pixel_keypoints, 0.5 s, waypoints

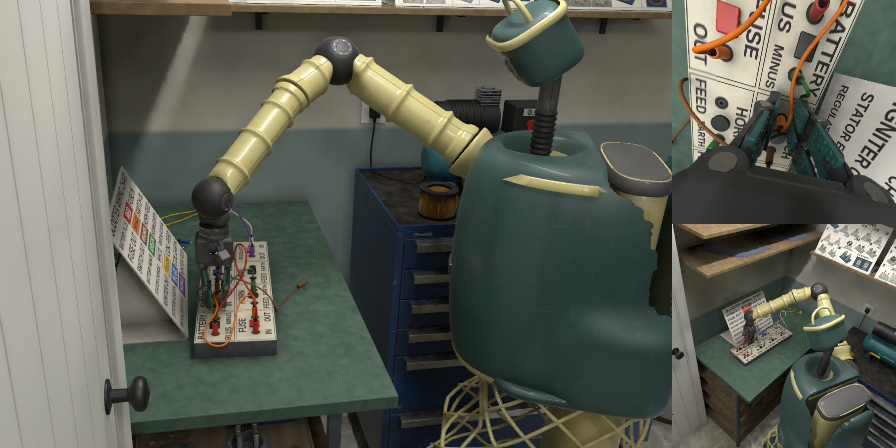R -266 159 1524, -3 92 38, -99 2 -14, 20. Base. Camera 813, 4 -92 -38

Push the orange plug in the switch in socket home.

R377506489390580490369581489 B500500500
